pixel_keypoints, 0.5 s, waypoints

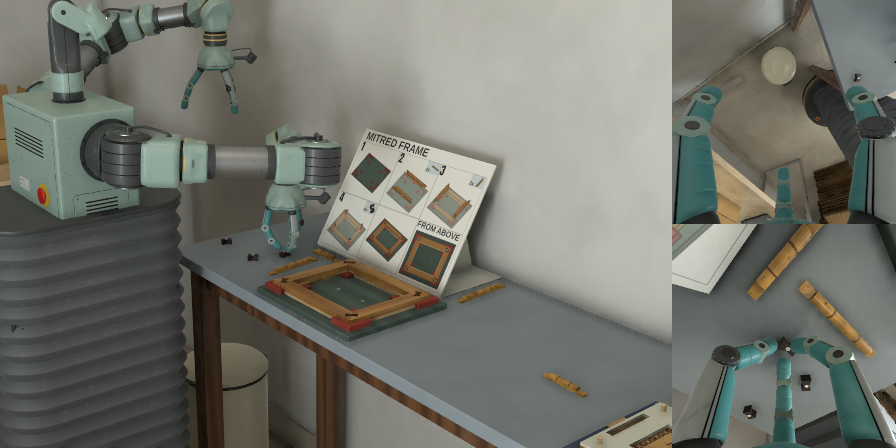R -115 47 2301, -1 95 32, -58 26 -77, 19, tips 0 -18 147, 15 9 146, -15 8 147. L -302 -307 2524, -1 95 32, 61 26 -75, 142, tips 0 82 147, 71 -41 147, -71 -41 147. Base. Camera 816, 1 -95 -32

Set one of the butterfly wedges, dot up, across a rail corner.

R450462501456531503445539501t500500500i501500500m500500500 L380249500 B500500500
